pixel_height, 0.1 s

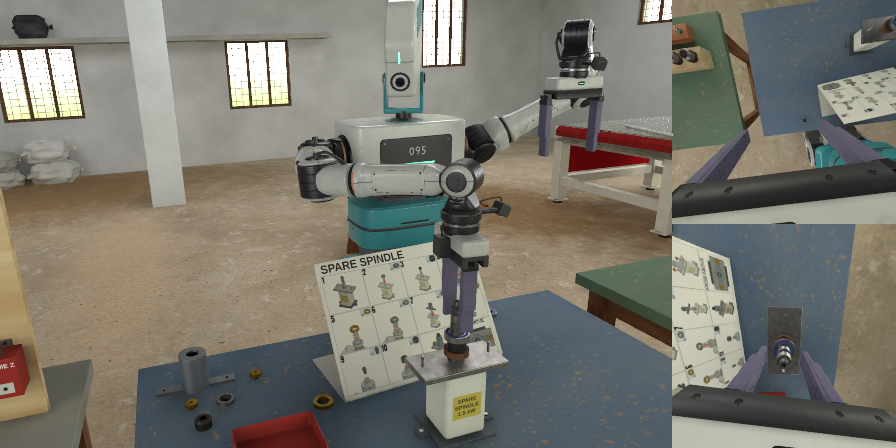R 207 450 881, 0 100 0, 20 0 -98, 62. L 547 211 1262, 0 100 0, -94 0 -33, 128. Base. Camera 689, -1 29 96, 100 4 0

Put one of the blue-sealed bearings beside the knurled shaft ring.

R456326218500500500500 L567148478 B500500500
